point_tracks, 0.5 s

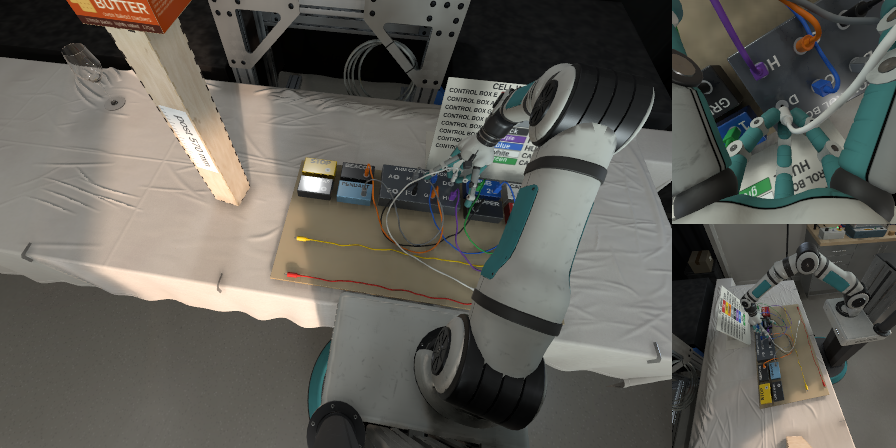R 370 -145 946, -24 56 80, 0 -82 57, 84, tips 0 -118 127, 112 -37 129, 11 9 147, -9 14 147, -8 -7 145. Base. Camera 870, 0 -47 -88
0: (478.2, 146.9, 0.851)
1: (458.3, 188.7, 0.917)
2: (450.9, 164.2, 0.976)
3: (0.000, -0.118, 0.127)
4: (0.112, -0.037, 0.129)
5: (0.011, 0.009, 0.147)
6: (-0.009, 0.014, 0.147)
7: (-0.008, -0.007, 0.145)
base: (0.000, 0.000, 0.000)

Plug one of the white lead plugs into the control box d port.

0: (476.7, 149.2, 0.860)
1: (456.4, 188.5, 0.930)
2: (450.3, 167.6, 0.981)
5: (0.002, 0.001, 0.141)
6: (-0.010, 0.014, 0.147)
7: (0.000, -0.001, 0.140)
base: (0.000, 0.000, -0.001)
